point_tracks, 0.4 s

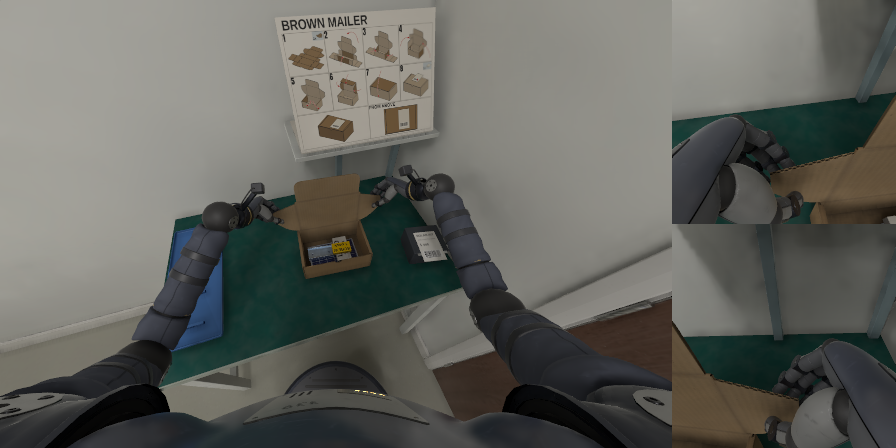R 129 -79 756, -64 52 57, -5 -76 64, 19, tips 15 29 124, 21 64 125, 4 64 125, -12 64 122, -27 66 109. L -181 -21 711, 56 37 74, 39 67 -63, 19, tips 15 -30 124, 21 -65 125, 4 -64 125, -13 -64 122, -27 -66 109. Base. Head 0 52. Camera 1468, 0 -62 -79
0: (401.8, 176.9, 0.687)
1: (374.1, 203.8, 0.743)
2: (372.3, 195.6, 0.768)
3: (0.015, 0.029, 0.124)
4: (0.021, 0.064, 0.125)
5: (0.004, 0.064, 0.125)
6: (-0.012, 0.064, 0.122)
7: (-0.027, 0.066, 0.109)
10: (245.9, 199.4, 0.622)
11: (279.6, 220.5, 0.699)
12: (276.7, 212.4, 0.724)
13: (0.015, -0.030, 0.124)
14: (0.021, -0.065, 0.125)
15: (0.004, -0.064, 0.125)
16: (-0.013, -0.064, 0.122)
17: (-0.027, -0.066, 0.109)
base: (0.000, 0.000, 0.000)
head: (0.000, 0.908)

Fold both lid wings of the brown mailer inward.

0: (401.8, 176.9, 0.687)
1: (373.8, 202.5, 0.747)
2: (372.5, 196.8, 0.764)
3: (0.015, 0.035, 0.124)
4: (0.021, 0.056, 0.125)
5: (0.004, 0.056, 0.125)
6: (-0.012, 0.057, 0.122)
7: (-0.027, 0.059, 0.109)
10: (245.9, 199.4, 0.622)
11: (279.2, 219.5, 0.702)
12: (277.1, 213.4, 0.721)
13: (0.015, -0.034, 0.124)
14: (0.021, -0.059, 0.125)
15: (0.004, -0.057, 0.125)
16: (-0.013, -0.055, 0.122)
17: (-0.027, -0.059, 0.109)
head: (0.001, 0.905)
